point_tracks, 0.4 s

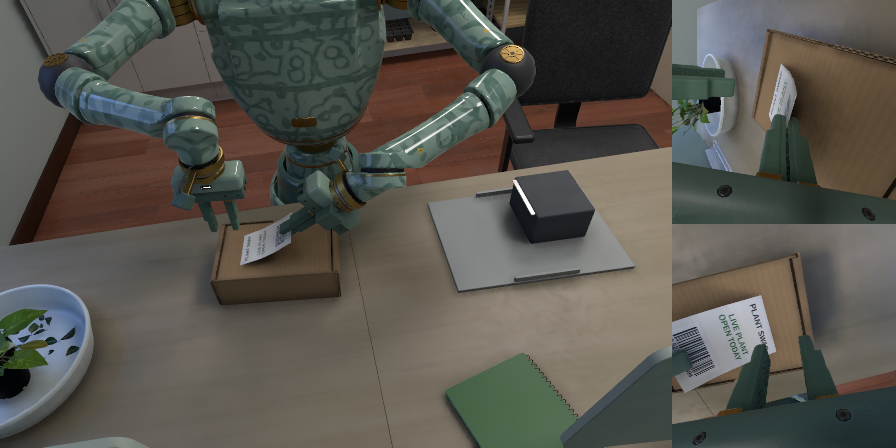R -200 -2 892, 8 69 71, -100 9 3, 28. L -86 8 902, -77 46 44, 63 53 57, 0. Base. Camera 1510, -8 -70 -71
0: (205.0, 170.1, 0.807)
1: (236.5, 220.7, 0.892)
2: (209.8, 223.1, 0.893)
10: (339.0, 195.5, 0.849)
11: (291.1, 230.6, 0.908)
12: (283.4, 224.7, 0.896)
base: (0.000, 0.000, 0.000)

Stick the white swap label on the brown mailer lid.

0: (239.4, 187.1, 0.832)
1: (266.8, 234.8, 0.917)
2: (240.8, 236.9, 0.919)
10: (348.5, 205.4, 0.866)
11: (300.8, 239.3, 0.924)
12: (293.4, 233.7, 0.913)
